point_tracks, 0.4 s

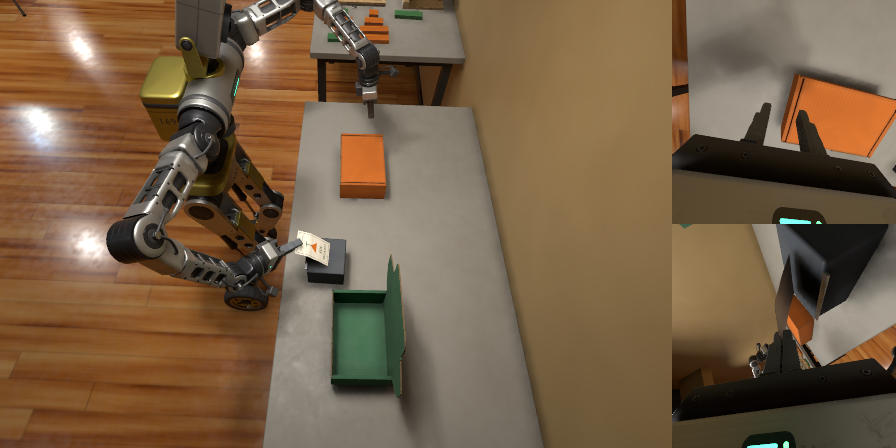R -110 56 1116, 74 -38 56, -36 49 80, 0. L 122 -398 1382, 13 54 83, -1 84 -54, 36. Base. Camera 1117, 1 -54 -84
0: (260.3, 261.1, 1.049)
1: (297.2, 241.2, 1.108)
2: (295.2, 244.4, 1.124)
10: (368.0, 80.6, 1.282)
11: (370.2, 114.9, 1.367)
12: (369.6, 103.9, 1.397)
base: (0.000, 0.000, 0.000)

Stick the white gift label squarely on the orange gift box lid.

0: (269.7, 238.4, 1.057)
1: (305.6, 219.7, 1.116)
2: (303.5, 223.2, 1.132)
